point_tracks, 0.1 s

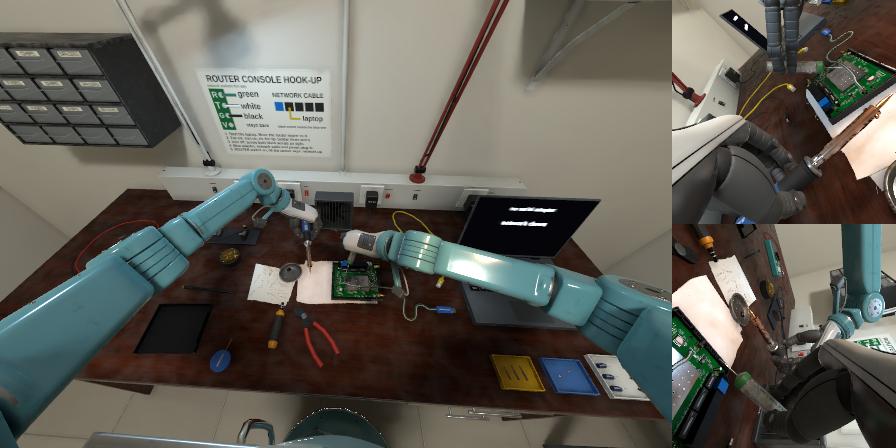R 55 61 613, 2 15 99, -94 -33 7, 11, tips 16 34 124, 21 60 127, 4 60 126. L -89 33 697, 0 67 74, -99 12 -11, 16, tips 15 -30 124, 24 -60 126, 7 -61 125. Base. Head 3 47. Camera 1344, 0 -69 -73
0: (358.9, 242.5, 0.494)
1: (360.6, 247.0, 0.611)
2: (349.8, 243.3, 0.614)
3: (0.016, 0.034, 0.124)
4: (0.021, 0.060, 0.127)
5: (0.004, 0.060, 0.126)
10: (302.2, 205.2, 0.608)
11: (300.5, 234.2, 0.695)
12: (312.1, 232.8, 0.699)
13: (0.015, -0.030, 0.124)
14: (0.024, -0.060, 0.126)
15: (0.007, -0.061, 0.125)
base: (0.000, 0.000, 0.000)
head: (0.060, 0.815)

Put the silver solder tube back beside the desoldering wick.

0: (358.9, 242.5, 0.493)
1: (358.6, 246.3, 0.611)
2: (351.7, 243.9, 0.613)
3: (0.017, 0.050, 0.119)
4: (0.020, 0.051, 0.124)
5: (0.004, 0.055, 0.124)
10: (302.7, 211.4, 0.629)
11: (303.4, 238.9, 0.715)
12: (310.2, 238.1, 0.717)
13: (0.017, -0.057, 0.113)
14: (0.022, -0.046, 0.120)
15: (0.006, -0.048, 0.119)
head: (0.058, 0.815)
